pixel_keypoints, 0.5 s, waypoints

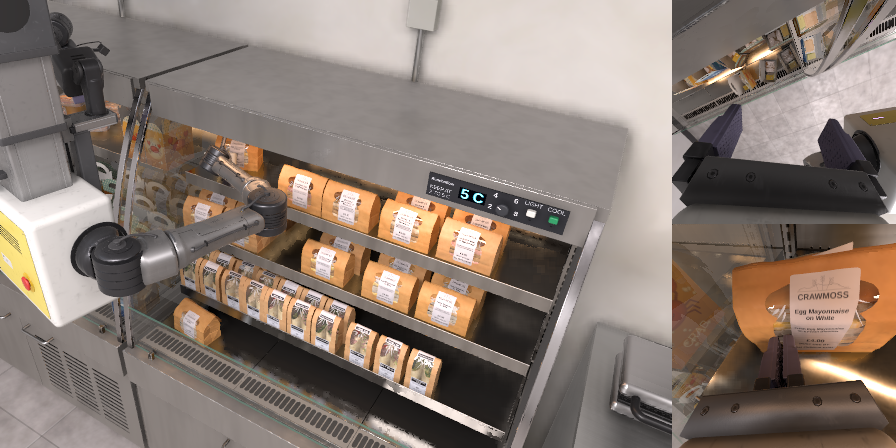R -362 -207 1733, -4 -12 99, 100 4 4, 4. L -728 -375 1500, 4 78 62, 45 54 -71, 94. Base. Camera 2065, 6 -84 -54

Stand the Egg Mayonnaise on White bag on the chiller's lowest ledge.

R378395521385395520396398518 L229239500246312500242291500 B500500500
